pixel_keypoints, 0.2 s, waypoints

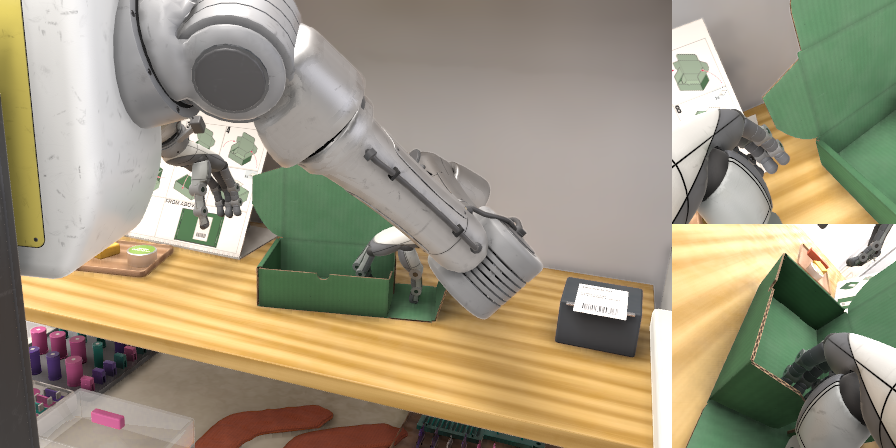R 94 121 1302, 0 89 45, -93 -17 34, 69, tips 12 8 134, 25 93 135, 7 93 135, -11 95 131. L -207 -17 1311, 22 96 16, -37 23 -90, 75, tips 11 -5 134, 24 -96 135, 7 -96 135, -11 -97 132. Base. Camera 540, 3 -95 -31

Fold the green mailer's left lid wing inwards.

R554519503574616503529602502t500502500i500501500m500500500 L369378525379480521400465527t500500500i500500500m500501500r500500500 B500500500
